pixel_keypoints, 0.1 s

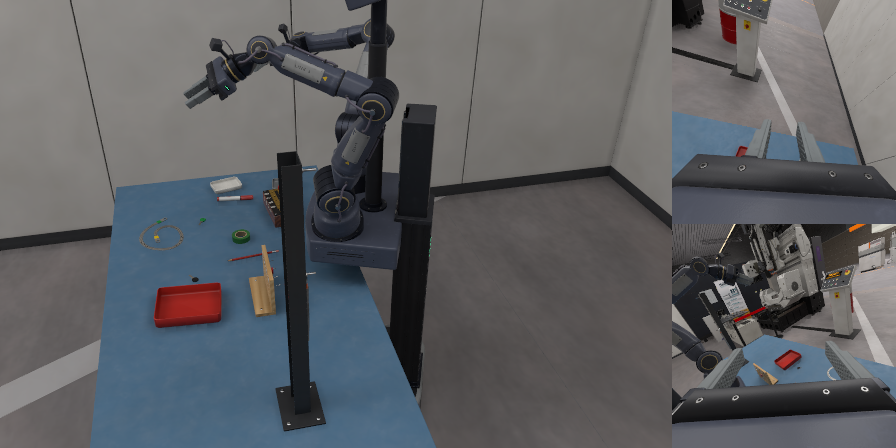R -224 -535 2264, -45 55 -70, -86 -6 51, 110. L -371 -319 1691, -84 50 20, -25 -69 68, 34. Base. Camera 1301, 0 -84 -55

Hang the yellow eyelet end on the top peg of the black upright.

R451246500 L387283514349312515352332518 B500500500
